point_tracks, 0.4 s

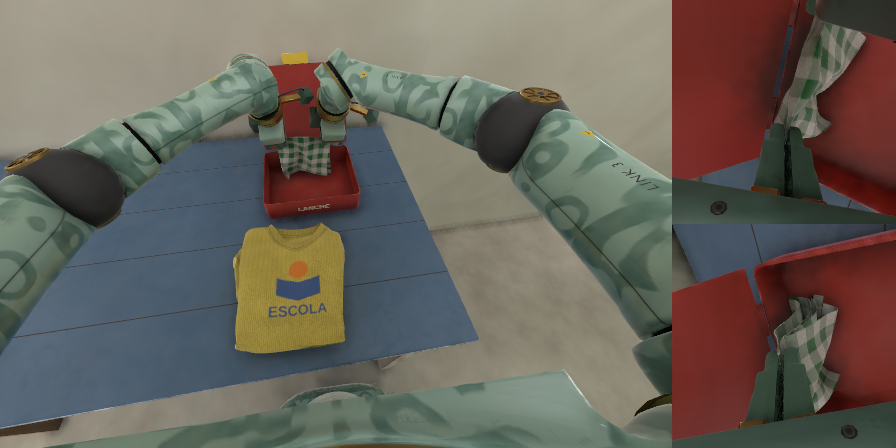R -30 -221 631, -18 15 97, 13 98 -13, 3. L -135 -213 621, 3 11 99, 14 98 -12, 3. Base. Head -7 54. Camera 509, 0 -58 -81
0: (330.9, 109.5, 0.514)
1: (322.9, 133.3, 0.633)
2: (324.0, 141.6, 0.630)
10: (267.2, 112.6, 0.502)
11: (282.2, 143.3, 0.620)
12: (281.2, 134.9, 0.622)
base: (0.000, 0.000, 0.000)
head: (-0.120, 0.949)

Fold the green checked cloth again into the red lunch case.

0: (333.0, 122.5, 0.517)
1: (325.1, 148.0, 0.635)
2: (326.1, 155.0, 0.630)
10: (268.4, 125.7, 0.505)
11: (283.6, 156.9, 0.621)
12: (282.8, 149.7, 0.625)
head: (-0.119, 0.946)
